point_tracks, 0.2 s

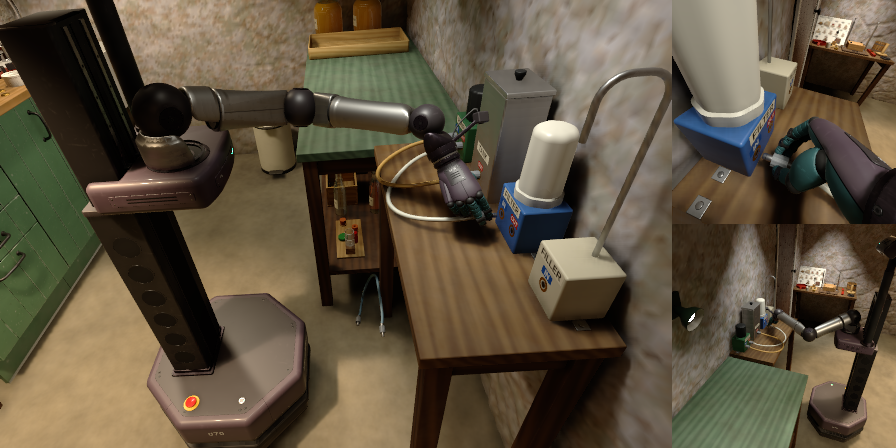R 325 -23 880, 54 65 54, 3 62 -78, 15, tips 15 31 124, 23 60 125, 6 61 125, -10 43 56, -22 42 51. Base. Camera 1402, -7 -78 -62
0: (461.5, 173.9, 0.816)
1: (478.9, 208.0, 0.894)
2: (483.9, 217.3, 0.867)
3: (0.015, 0.031, 0.124)
4: (0.023, 0.060, 0.125)
5: (0.006, 0.061, 0.125)
6: (-0.010, 0.043, 0.056)
7: (-0.022, 0.042, 0.051)
base: (0.000, 0.000, 0.000)

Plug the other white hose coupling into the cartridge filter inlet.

0: (467.8, 172.1, 0.814)
1: (485.0, 208.4, 0.887)
2: (488.0, 213.9, 0.872)
3: (0.015, 0.063, 0.110)
4: (0.021, 0.043, 0.118)
5: (0.005, 0.048, 0.119)
7: (-0.021, 0.041, 0.052)
